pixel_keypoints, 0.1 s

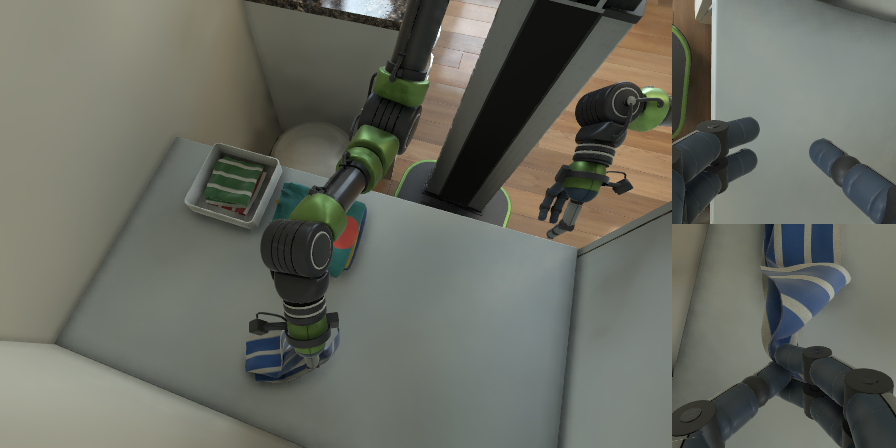R -43 211 622, -1 54 84, -14 -83 54, 0, tips 0 -4 145, 12 3 147, -12 2 146. L 447 -1 736, -8 72 69, -28 65 -70, 33, tips 0 25 146, 12 -24 147, -12 -25 147. Base. Camera 831, -5 -37 -93

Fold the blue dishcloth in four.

R492638478494677484494660484t500530480i500475485m500476486 L745428500t500500500i500500500m500500500 B500500500
